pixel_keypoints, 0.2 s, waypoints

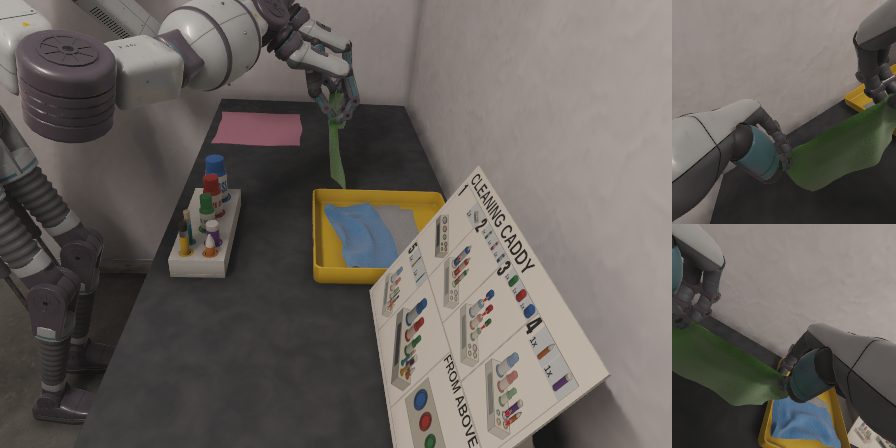R -4 -244 1139, 12 83 55, 99 -12 -5, 0, tips 21 54 151, 29 71 153, 6 70 152. L -1 -351 1302, 11 83 54, -99 11 3, 0, tips 25 -50 150, 30 -69 153, 5 -55 151. Base. Camera 611, 6 -84 -54

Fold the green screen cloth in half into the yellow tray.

R499234485500317486510316486t504524489i500483493m500496498 L501202487502277488510275488t500481492i500513495m501504497 B500500500
